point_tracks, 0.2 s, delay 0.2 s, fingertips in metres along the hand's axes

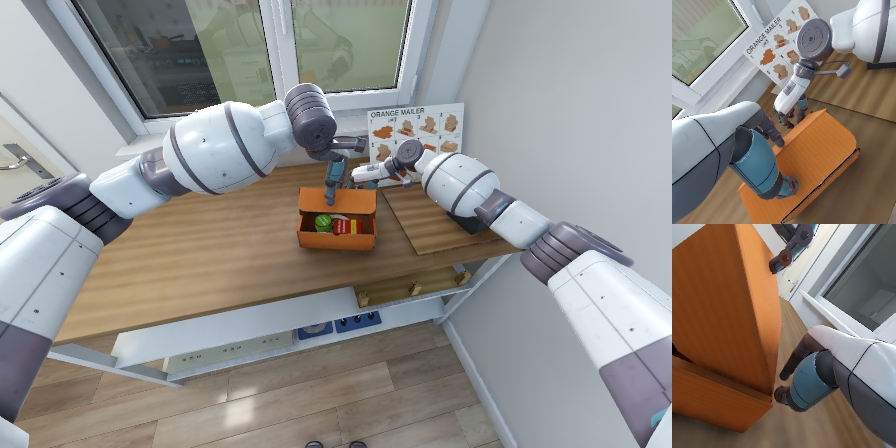R 73 -97 847, -25 61 75, -95 -29 -8, 4, tips 21 41 153, 24 75 155, 9 55 93. L -3 -92 636, -4 76 64, -28 61 -74, 37, tips 21 -18 153, 22 -98 155, 8 -54 93. Base. Head 0 48. Camera 621, 0 -67 -74
0: (365.4, 172.6, 0.756)
1: (357.2, 198.3, 0.847)
2: (351.3, 196.4, 0.846)
3 thumb: (0.021, 0.041, 0.153)
4 index: (0.024, 0.075, 0.155)
5 middle: (0.009, 0.055, 0.093)
10: (335.6, 149.2, 0.558)
11: (331.0, 195.8, 0.614)
12: (336.7, 185.6, 0.657)
13 thumb: (0.021, -0.018, 0.153)
14 index: (0.022, -0.098, 0.155)
15 middle: (0.008, -0.054, 0.093)
base: (0.000, 0.000, 0.000)
head: (0.000, 0.839)

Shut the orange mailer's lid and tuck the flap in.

0: (361.0, 177.0, 0.748)
1: (353.2, 202.4, 0.839)
2: (347.2, 200.6, 0.837)
10: (333.4, 158.7, 0.549)
11: (331.6, 200.8, 0.625)
12: (336.2, 189.7, 0.655)
13 thumb: (0.021, -0.025, 0.152)
14 index: (0.022, -0.092, 0.154)
15 middle: (0.008, -0.054, 0.090)
